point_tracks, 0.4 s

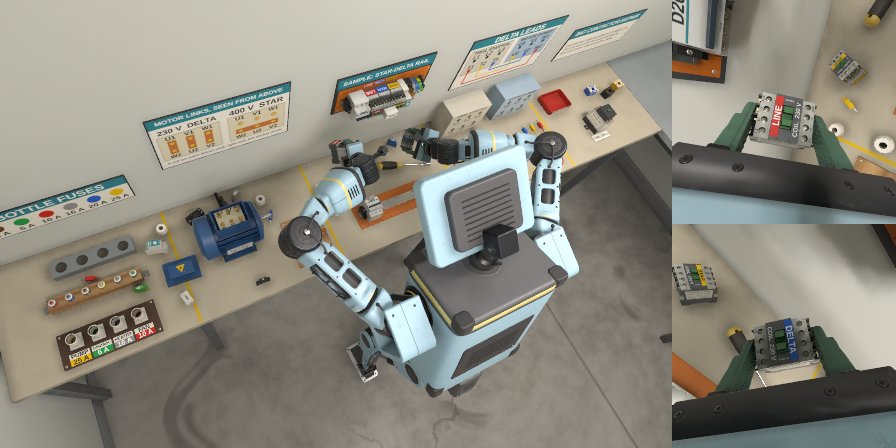R 268 -309 1653, -49 -33 81, 26 -94 -23, 64. L 43 -242 1512, -22 -40 89, 19 88 44, 64. Base. Camera 1560, 14 -39 -91
0: (429.3, 145.5, 1.556)
1: (404.4, 150.2, 1.663)
2: (411.2, 128.0, 1.644)
10: (357.2, 160.9, 1.405)
11: (350.0, 162.6, 1.530)
12: (345.6, 139.1, 1.493)
base: (0.000, 0.000, 0.000)

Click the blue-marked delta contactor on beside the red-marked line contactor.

0: (429.4, 145.6, 1.556)
1: (405.0, 148.8, 1.661)
2: (411.0, 129.4, 1.644)
10: (377.5, 166.6, 1.454)
11: (374.4, 167.8, 1.579)
12: (368.9, 148.3, 1.552)
